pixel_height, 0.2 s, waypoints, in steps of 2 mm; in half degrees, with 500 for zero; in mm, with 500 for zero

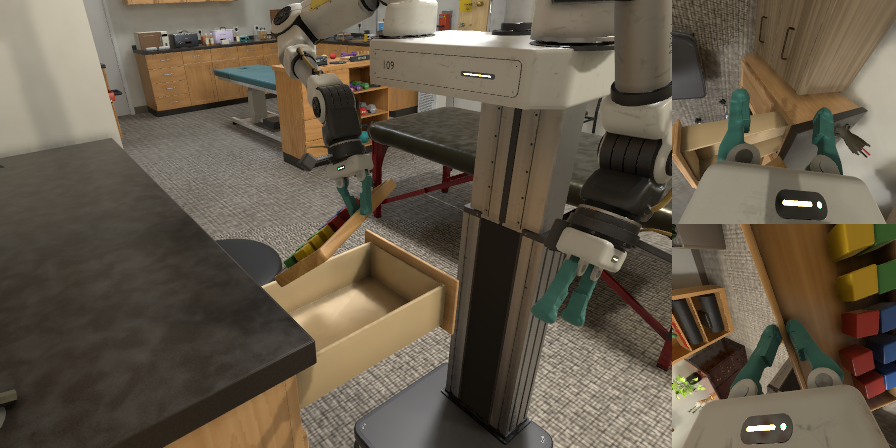R 29 328 698, 20 87 -46, -74 44 51, 7. L 241 322 390, -41 86 -29, -70 -50 -50, 71. Camera 1370, -2 45 89, 100 4 0

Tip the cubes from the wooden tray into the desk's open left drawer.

R360210520490500482493 L560311524
